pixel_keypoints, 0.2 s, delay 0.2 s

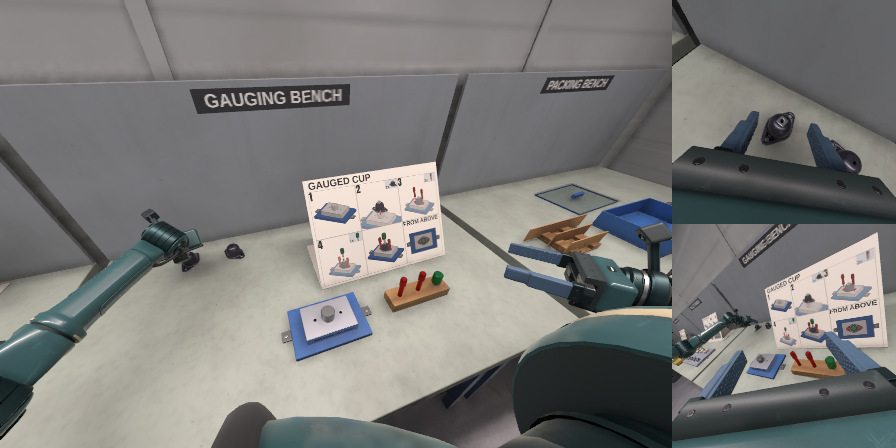R 318 64 396, -78 -23 58, 63 -23 74, 110. L -450 74 660, -42 20 89, 81 -35 46, 68. Base. Camera 1374, 0 -80 -60

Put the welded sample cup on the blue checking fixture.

R779592502 L344542563366539549337555558
